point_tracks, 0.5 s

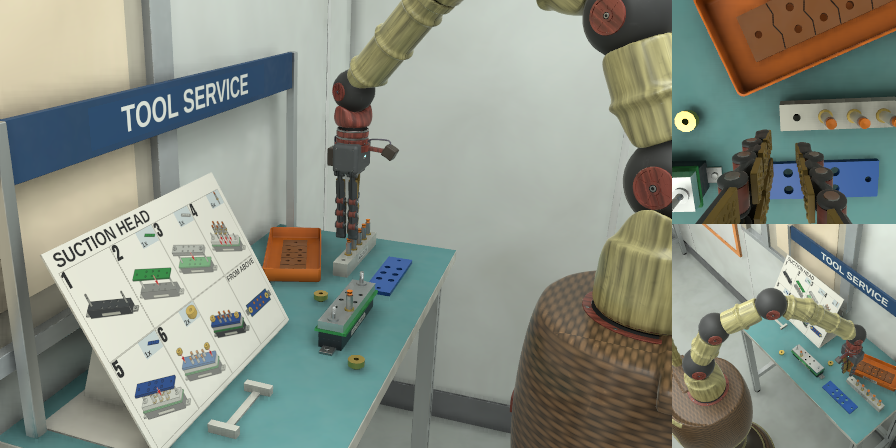R 28 6 1450, -2 95 32, 34 -29 89, 21. Base. Camera 605, 3 -94 -34
0: (350.5, 168.9, 1.412)
1: (345.6, 228.7, 1.432)
2: (352.0, 222.8, 1.468)
base: (0.000, 0.000, 0.000)

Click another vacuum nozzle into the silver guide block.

0: (349.7, 181.2, 1.473)
1: (345.0, 238.3, 1.495)
2: (351.1, 232.2, 1.531)
